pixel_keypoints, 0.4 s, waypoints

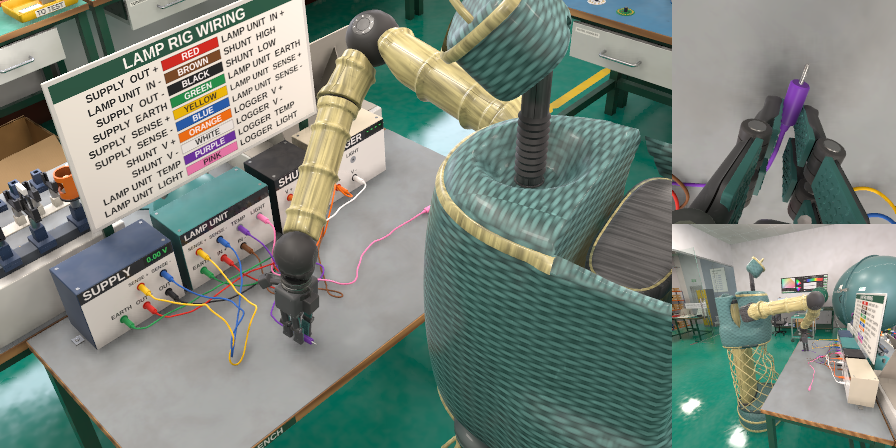R -83 227 1731, -2 74 68, -62 52 -59, 13. Base. Camera 2064, -8 -78 -62

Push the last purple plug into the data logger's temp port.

R462541490467598488460603494 B500500500
